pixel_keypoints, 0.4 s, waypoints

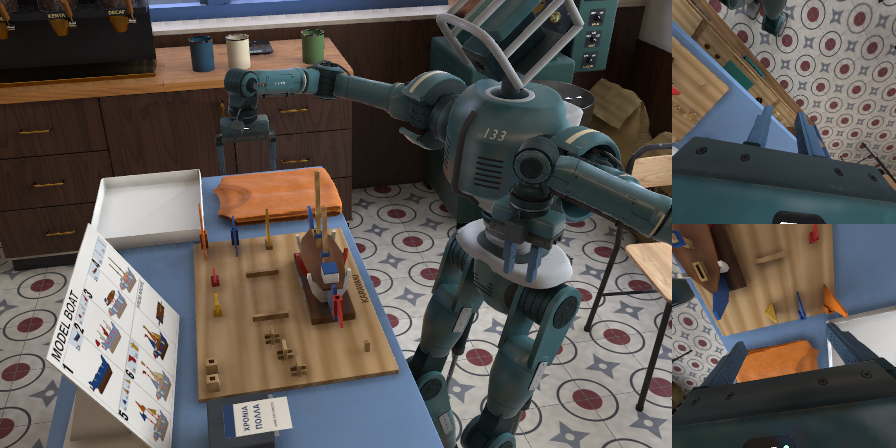R -215 -142 1643, 1 87 49, -98 10 -16, 110. L 318 79 1164, 2 86 50, 74 33 -59, 32. Base. Camera 1809, -1 -87 -50

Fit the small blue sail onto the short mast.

R403352506422418504391422509 L690476500 B500500500
